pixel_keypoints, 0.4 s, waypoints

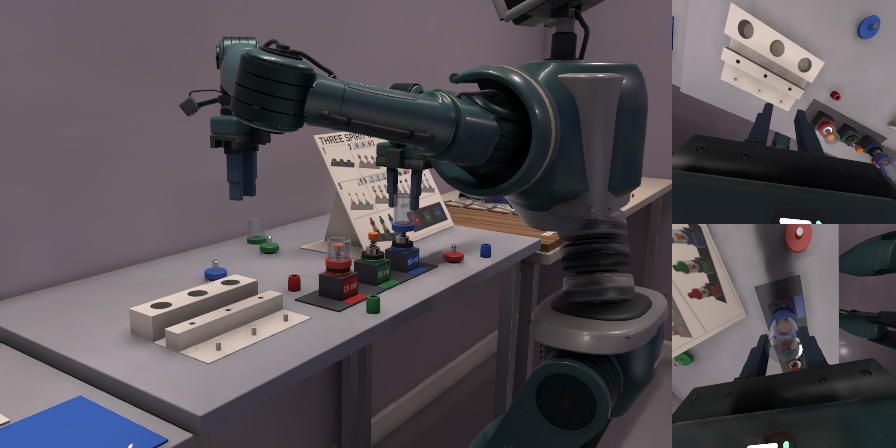R 138 -44 1379, 0 98 22, 79 13 -59, 41. L -150 -54 1087, 0 98 22, 38 -20 90, 31. Base. Camera 406, 0 -98 -22

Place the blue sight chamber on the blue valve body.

R567387502562473493571475510 L405337500 B500500500
